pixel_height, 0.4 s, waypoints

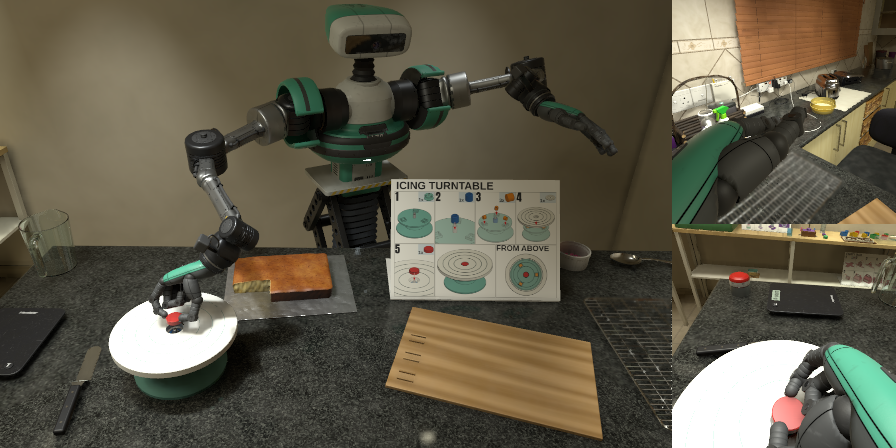R -329 661 814, -16 85 -50, -95 0 31, 15, tips 17 26 107, 17 67 108, 6 45 63, -10 42 56, -22 42 51. L 495 398 1049, -12 74 -66, -83 29 48, 27, tips 68 -87 86, 31 -125 114, 6 -134 119, -20 -126 113, -45 -107 98. Base. Camera 787, 0 48 88, 100 0 0

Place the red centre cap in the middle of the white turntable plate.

R169324116500502501485t500504498i501493498m500500500r500500500l500500500 L566153388500500500501t500500500i500497497m500500500l500501500 B500500500
